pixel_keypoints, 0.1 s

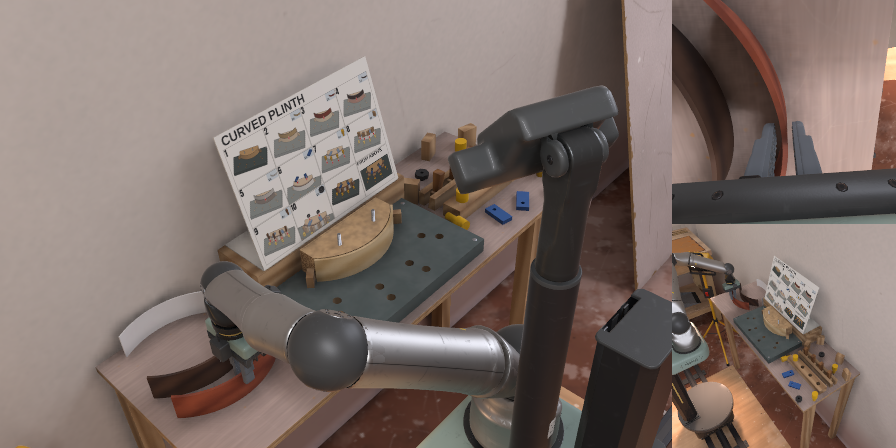R -170 274 1361, 7 78 63, 71 40 -58, 16. Base. Camera 1958, -7 -78 -63

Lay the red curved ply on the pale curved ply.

R397653500404715497411724503
